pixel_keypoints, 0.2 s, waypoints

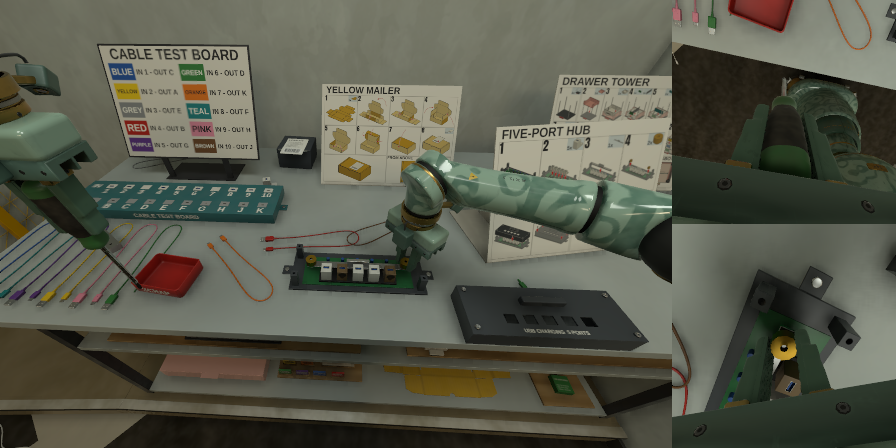R 153 80 553, 0 73 68, 59 55 -60, 21. L -307 -3 303, 0 74 68, 100 5 -5, 29. Base. Camera 474, 0 -74 -68

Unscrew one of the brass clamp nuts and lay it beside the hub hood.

R580493501564552484573557517 L152344499259495500229494498 B500500500
